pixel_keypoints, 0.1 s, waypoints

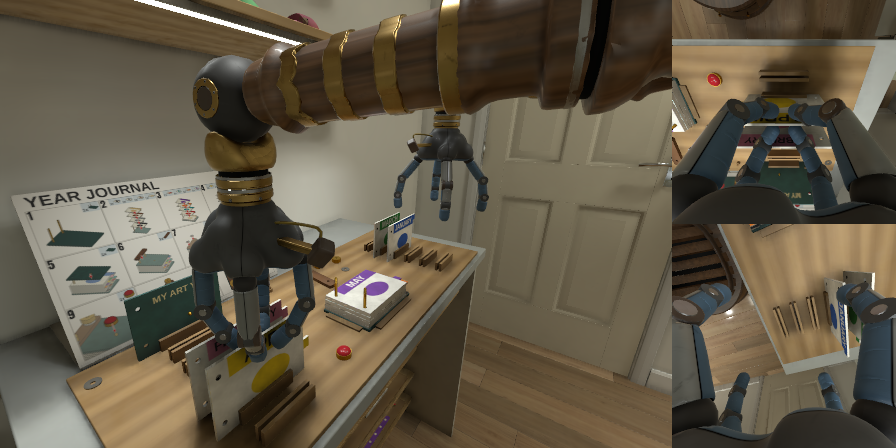R 257 -52 771, 1 96 30, 19 -29 94, 178, tips 0 -99 179, 99 0 179, 0 98 179, -99 0 179. L -98 145 397, 1 95 30, 13 30 -95, 25, tips 0 22 179, 23 0 179, 0 -23 179, -22 0 179. Base. Camera 1168, -1 -95 -30

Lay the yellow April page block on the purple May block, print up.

R606395498608482503597455495t500501500i500500500m500500500r500500500 L416539502421683510425654496t500497500i497500500m500504500r504500500 B500499500
